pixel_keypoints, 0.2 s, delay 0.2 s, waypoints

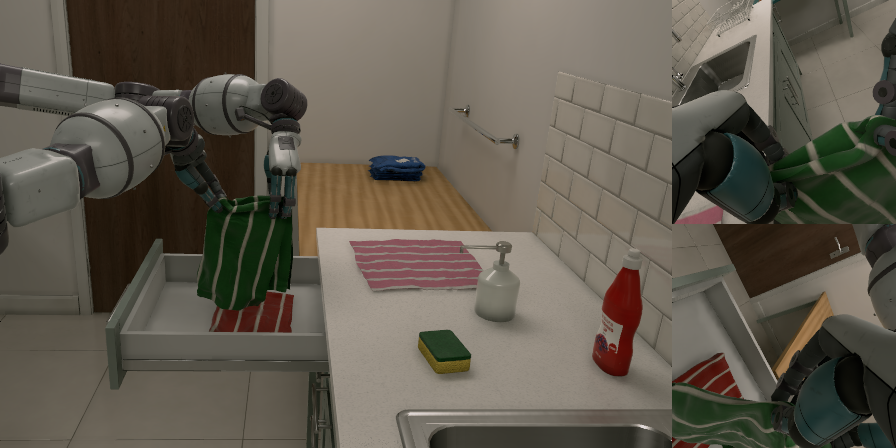R -257 -44 1345, 46 79 40, -24 -32 92, 0, tips 22 49 151, 29 69 154, 6 69 153. L -132 -32 1383, -13 95 29, -30 -32 90, 1, tips 22 -49 151, 30 -70 154, 6 -70 153. Base. Camera 1503, 5 -94 -33

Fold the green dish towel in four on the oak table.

R344405505379475499379470503t501506498i500494498m500500500 L440394485440473488441476492t500494498i500505498m500502499 B500500500
